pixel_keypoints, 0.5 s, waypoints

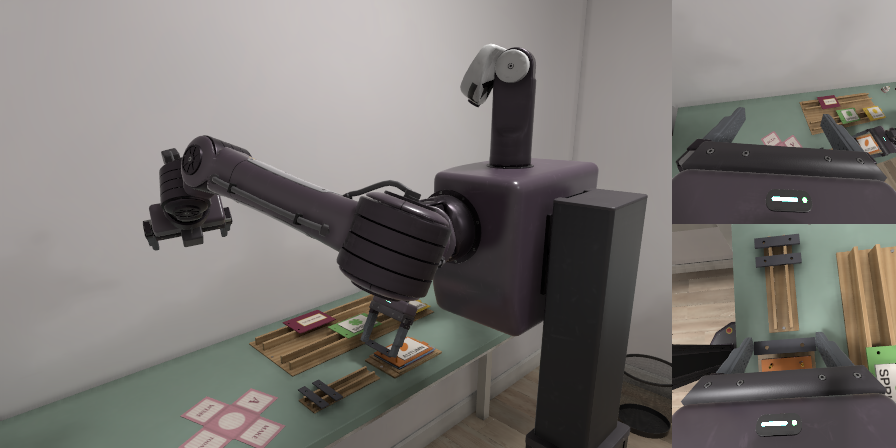R 107 297 1162, -37 93 -9, -63 -18 75, 90. L -265 22 856, -25 35 90, 93 -19 33, 110. Base. Camera 648, -3 -97 -25

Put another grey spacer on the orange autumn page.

R566610515566688521537666515 L352481500390507500317529500 B500500500
